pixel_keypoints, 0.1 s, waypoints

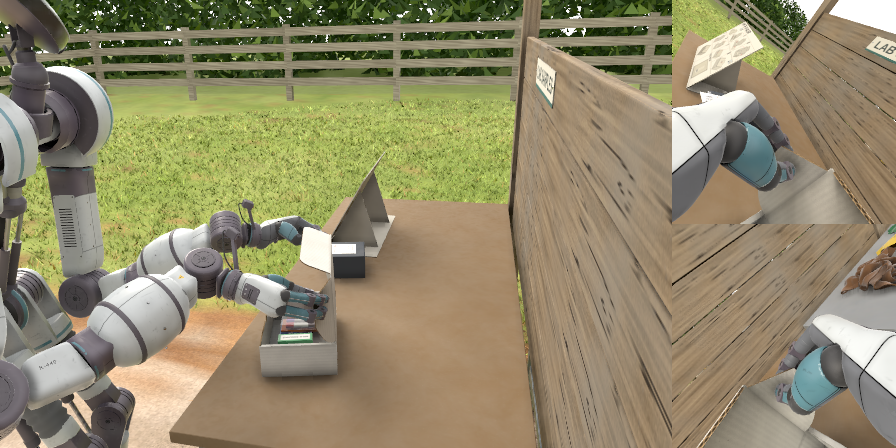R -36 160 1178, 88 18 43, 37 31 -88, 2, tips 21 47 151, 29 66 152, 6 72 153. L -37 52 1480, 89 41 -18, -34 34 -88, 9, tips 21 -42 153, 30 -68 154, 6 -74 154. Base. Camera 758, -3 -94 -34

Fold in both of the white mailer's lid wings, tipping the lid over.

R422596517474606510477611515t504520492i500488495m500492497 L439505487478534492481530487t503475490i499516493m500510496 B500500500
